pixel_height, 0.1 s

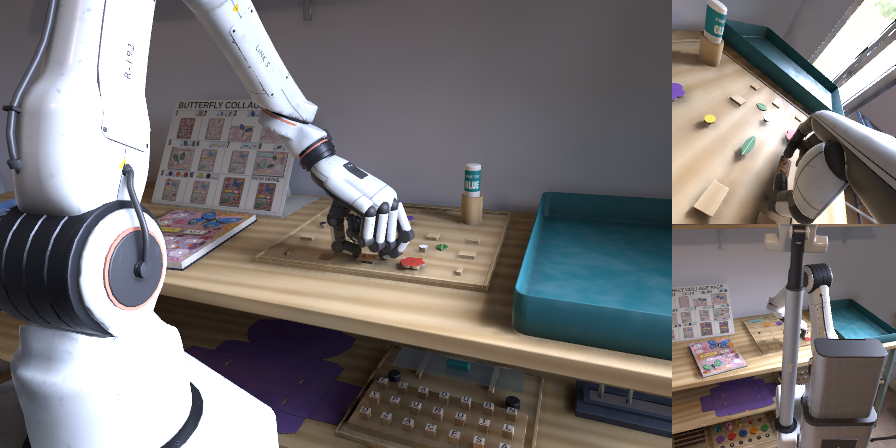R 45 340 832, 0 100 0, 92 0 -40, 16, tips 25 40 154, 25 93 157, 9 62 97, -14 57 87, -30 57 78. Base. Camera 353, -1 31 95, 100 4 0

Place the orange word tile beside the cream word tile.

R369256017500500500485t500504499i500495499m500500497r500501497l500501498
